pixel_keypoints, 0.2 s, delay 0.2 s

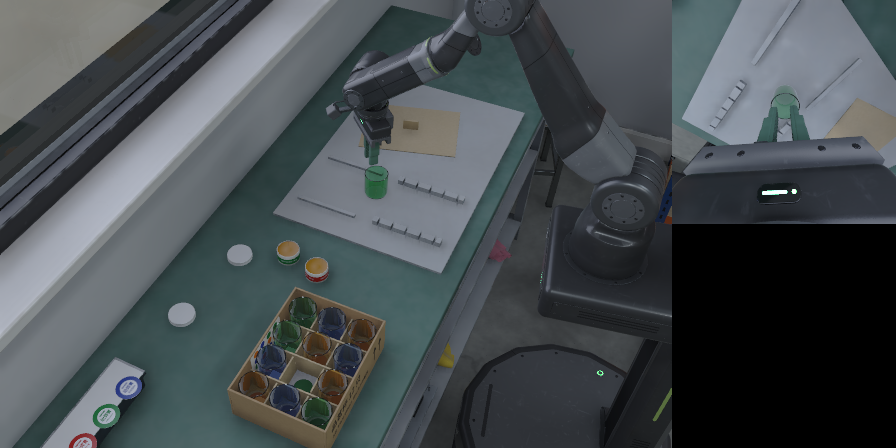R 80 -155 1691, 2 69 72, -33 -68 66, 17. Base. Camera 2066, -1 -69 -72

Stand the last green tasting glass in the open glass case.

R537334523539405521532387523 B500500500
